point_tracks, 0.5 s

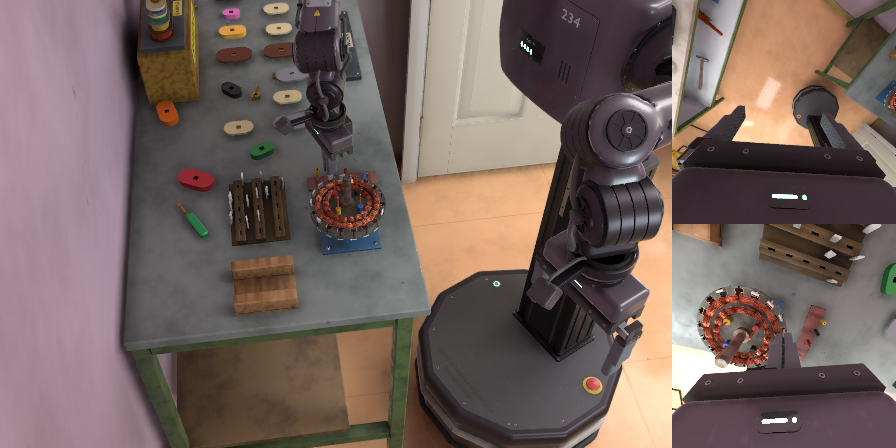R -12 -114 1598, 3 65 76, -47 -66 58, 1. L 279 120 938, 3 64 76, -53 -64 56, 110. Base. Camera 1269, -3 -65 -76
0: (326.9, 120.9, 1.507)
1: (331.5, 169.0, 1.592)
2: (326.5, 162.4, 1.605)
10: (596.4, 263.7, 0.846)
11: (536.3, 287.8, 0.974)
12: (613.9, 366.8, 0.902)
base: (0.000, 0.000, 0.000)

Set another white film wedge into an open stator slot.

0: (327.5, 126.4, 1.522)
1: (332.0, 173.8, 1.607)
2: (327.3, 167.6, 1.619)
10: (596.2, 263.7, 0.846)
11: (536.1, 287.8, 0.974)
12: (613.8, 366.8, 0.902)
